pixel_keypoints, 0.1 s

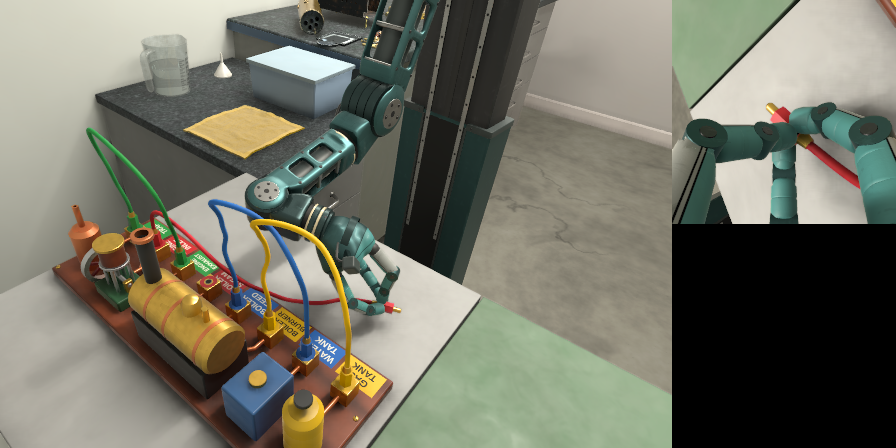R 77 124 722, 56 78 29, -77 35 53, 3, tips 0 1 142, 12 7 150, -12 7 150. Base. Camera 581, 5 -79 -61

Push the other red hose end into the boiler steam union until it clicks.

R510507493552597493531604499t500501500i466485472m534484470 B500500500
